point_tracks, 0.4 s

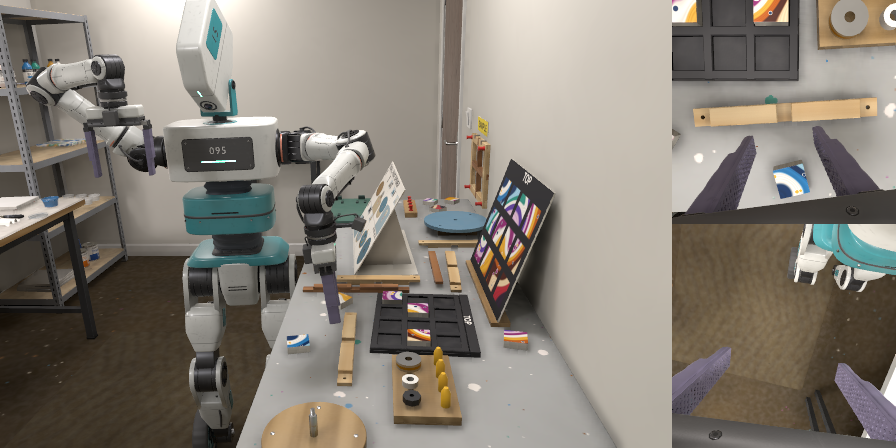R -549 -137 1349, 3 95 31, 100 -4 1, 128. L -4 190 1161, 15 94 31, 1 31 -95, 70. Base. Camera 633, -4 -95 -31
0: (116.4, 123.7, 1.313)
1: (95.4, 171.4, 1.348)
2: (152.5, 169.2, 1.350)
10: (324.9, 258.9, 1.124)
11: (333.6, 317.9, 1.118)
12: (333.2, 299.1, 1.204)
base: (0.000, 0.000, 0.000)

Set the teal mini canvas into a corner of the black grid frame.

0: (116.4, 123.7, 1.312)
1: (95.4, 171.4, 1.348)
2: (152.5, 169.1, 1.350)
10: (293.6, 269.9, 1.134)
11: (299.0, 328.8, 1.128)
12: (297.9, 309.6, 1.214)
